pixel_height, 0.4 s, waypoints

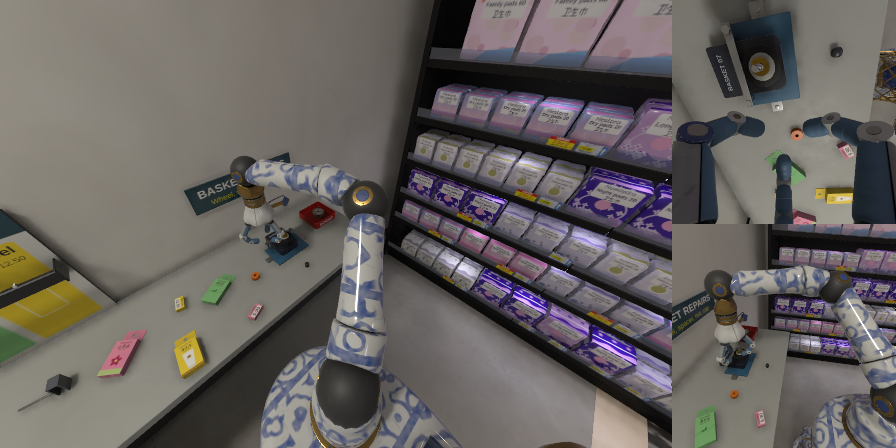R -231 529 528, 1 100 2, 10 2 -99, 46, tips 0 -31 133, 27 15 133, -26 15 133. Base. Camera 650, 0 66 75, 100 0 0

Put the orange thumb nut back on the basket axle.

R251259086500496501501t500499500i500500500m500500500 B500500500
